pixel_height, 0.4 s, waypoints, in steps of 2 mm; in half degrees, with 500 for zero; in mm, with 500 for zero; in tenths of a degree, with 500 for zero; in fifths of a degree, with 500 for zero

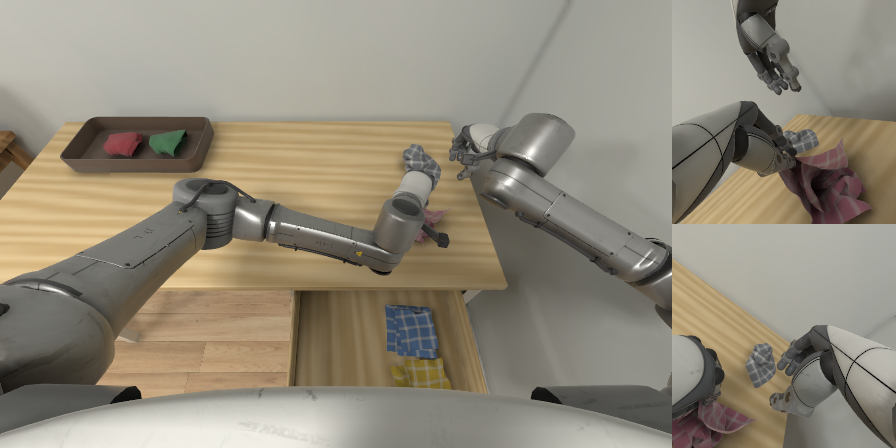R 286 476 484, 0 99 17, 0 -17 99, 36, tips 14 25 134, 25 77 135, 7 77 135, -11 77 131. L 202 556 446, 18 90 40, -36 44 -82, 0, tips 17 -43 135, 27 -56 136, 6 -54 137, -11 -52 132. Base. Head 0 56. Camera 1518, 0 83 56, 100 0 0

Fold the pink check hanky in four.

R458164521t500500500i500499500m500499500r500499500 L399189497493497503500t502483494i496509496m499508496r500500500 B500500500
